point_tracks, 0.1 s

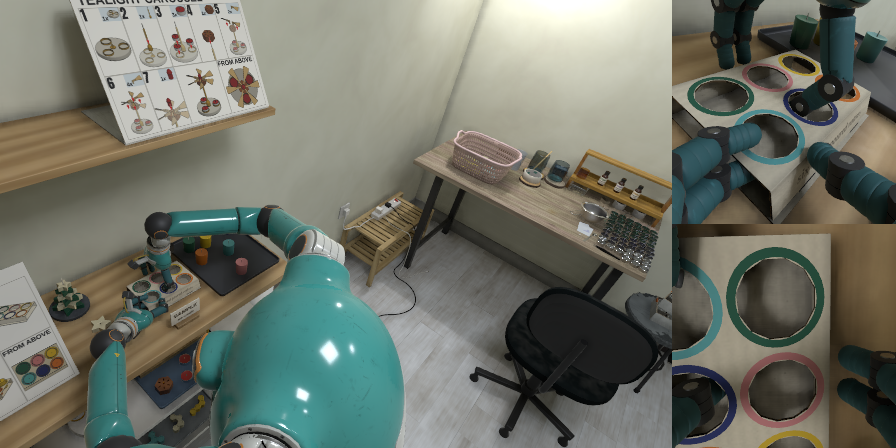R -534 164 1269, -31 68 66, -72 -62 31, 65, tips 0 -41 145, 12 42 147, -12 42 147. L -514 218 1192, 1 -24 97, 100 -1 -2, 28, tips 0 23 145, 12 -22 147, -12 -22 146. Base. Camera 1807, 17 -78 -60
0: (157.1, 252.5, 1.190)
1: (164.4, 287.6, 1.256)
2: (147.6, 268.6, 1.283)
3: (0.000, -0.041, 0.145)
4: (0.012, 0.042, 0.147)
5: (-0.012, 0.042, 0.147)
10: (131.1, 320.9, 1.076)
11: (160.1, 300.8, 1.192)
12: (143.0, 300.9, 1.193)
13: (0.000, 0.023, 0.145)
14: (0.012, -0.022, 0.147)
15: (-0.012, -0.022, 0.146)
base: (0.000, 0.000, 0.000)

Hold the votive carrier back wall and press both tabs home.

0: (159.2, 257.6, 1.197)
1: (168.9, 294.7, 1.261)
2: (147.5, 270.4, 1.294)
3: (0.000, -0.063, 0.144)
10: (131.0, 320.9, 1.077)
11: (160.0, 300.9, 1.193)
12: (142.9, 301.0, 1.193)
14: (0.012, -0.023, 0.147)
